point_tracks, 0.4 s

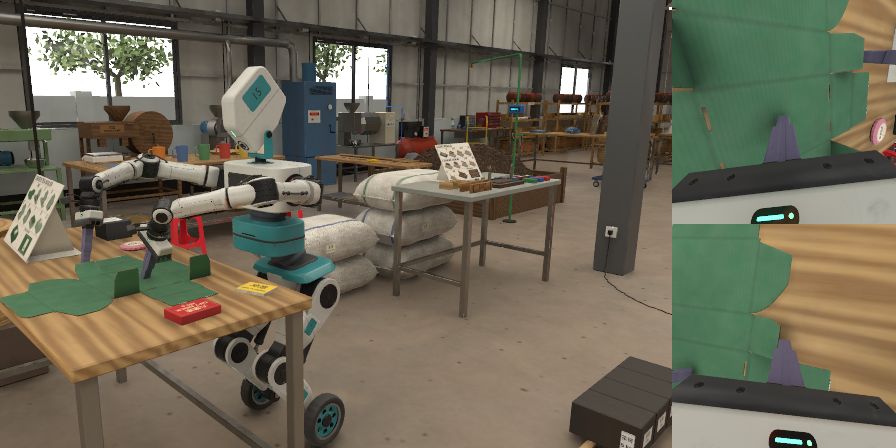R -841 123 1884, -3 99 -11, -70 6 71, 0. L -612 162 1807, -38 77 51, -63 -62 47, 0. Base. Camera 556, 0 -98 -21
0: (87.2, 224.2, 1.897)
1: (85.5, 259.7, 1.877)
2: (83.3, 259.7, 1.891)
10: (152.8, 245.3, 1.745)
11: (143.4, 271.2, 1.812)
12: (146.3, 275.3, 1.802)
base: (0.000, 0.000, 0.000)

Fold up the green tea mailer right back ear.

0: (84.5, 221.5, 1.897)
1: (87.3, 254.4, 1.854)
2: (85.4, 256.3, 1.868)
10: (152.9, 247.7, 1.749)
11: (144.0, 273.6, 1.815)
12: (146.9, 277.7, 1.806)
